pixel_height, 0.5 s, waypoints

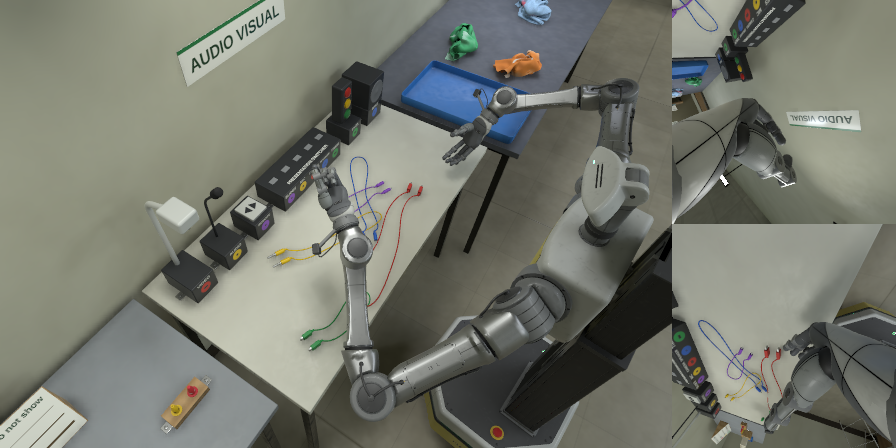R 391 1050 1145, -85 8 -52, 7 100 4, 104, tips 9 -10 133, 25 112 135, 6 113 135, -11 113 131. L -54 780 777, -43 -79 43, 1 -48 -88, 8, tips 17 -33 122, 18 -68 123, 7 -47 80, -11 -44 71. Base. Camera 1206, 0 79 61, 100 0 0

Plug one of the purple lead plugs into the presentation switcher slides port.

R449145157t500500500i500500500m500500500r500500500 L365151322448506645499t499500500i500500500m500500499r501500500 B500500500
